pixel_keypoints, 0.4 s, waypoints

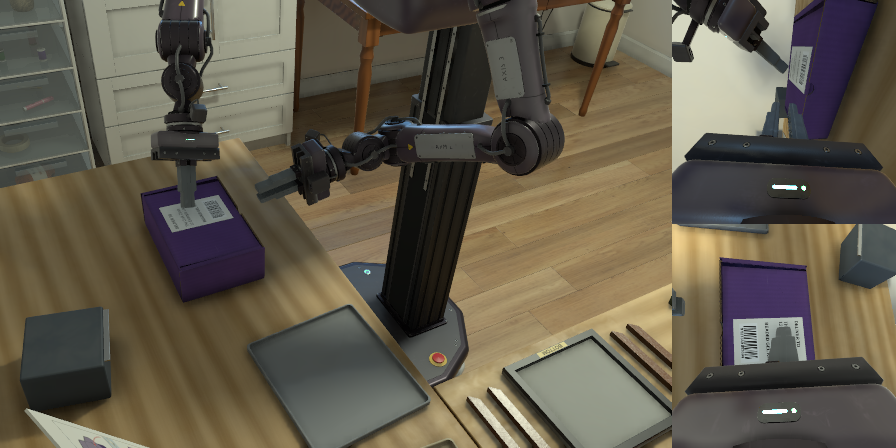R -264 -41 1166, 4 100 1, -83 4 -56, 0. L -131 -58 1182, -88 38 -29, 9 72 69, 12. Base. Camera 1623, 7 -78 -63

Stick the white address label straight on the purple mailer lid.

R358373513368471515354472512 L515423451457470451454449450 B500500500
